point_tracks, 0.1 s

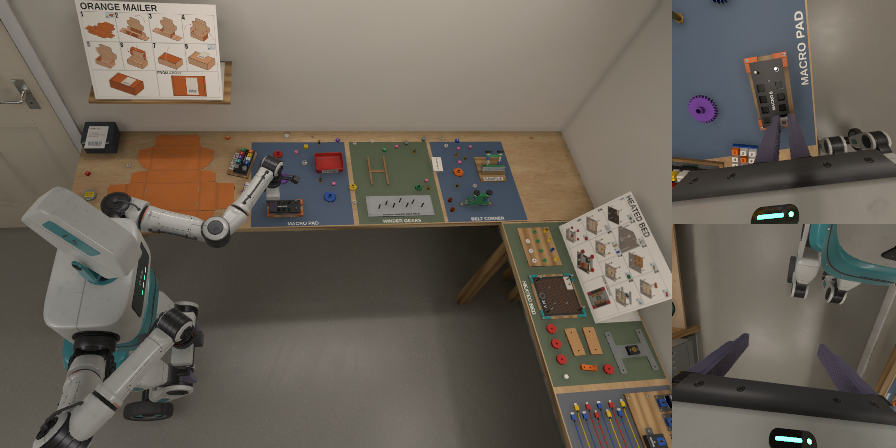R -396 363 1291, -10 50 86, -8 -86 50, 128. L -246 -70 1814, -10 51 86, 8 86 -50, 14. Base. Camera 2394, 10 -51 -86
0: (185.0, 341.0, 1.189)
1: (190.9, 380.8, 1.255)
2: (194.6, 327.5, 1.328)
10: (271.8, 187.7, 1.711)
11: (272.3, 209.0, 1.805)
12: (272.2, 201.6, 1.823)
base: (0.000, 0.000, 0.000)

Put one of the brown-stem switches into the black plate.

0: (185.0, 341.1, 1.189)
1: (190.8, 380.8, 1.255)
2: (194.6, 327.5, 1.329)
10: (271.5, 189.4, 1.721)
11: (272.3, 208.9, 1.818)
12: (272.2, 204.6, 1.828)
